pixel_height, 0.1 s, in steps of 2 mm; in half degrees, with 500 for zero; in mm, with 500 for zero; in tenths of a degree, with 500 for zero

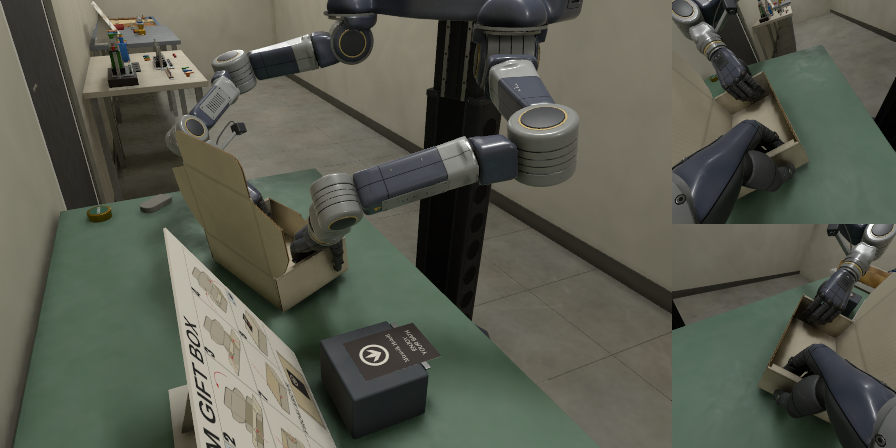R -178 501 941, 23 94 26, 68 3 -73, 5, tips 15 37 124, 21 57 125, 4 59 124, -13 58 121, -27 60 109. L -15 500 765, 27 94 20, 67 -3 -75, 6, tips 17 -40 124, 20 -60 124, 4 -61 124, -12 -63 121, -27 -66 109. Base. Camera 1328, -1 48 88, 100 2 0

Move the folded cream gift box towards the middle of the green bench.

R261229405499500500495t501515495i499496499m500499499r500499500l499499500 L332271404500501500494t502487495i501504499m500500500r500500500l501499500 B500500500
